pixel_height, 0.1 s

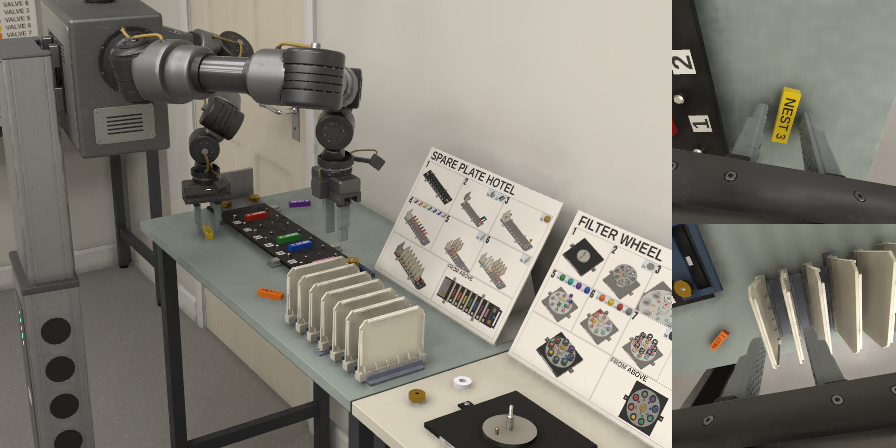R 0 750 1855, 0 100 0, 51 0 -86, 40. L -310 928 2314, 0 100 0, -96 0 -30, 33. Base. Camera 947, 0 37 93, 100 0 0

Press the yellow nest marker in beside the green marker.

R335230197500500500500 L207228016500500500467 B500500500
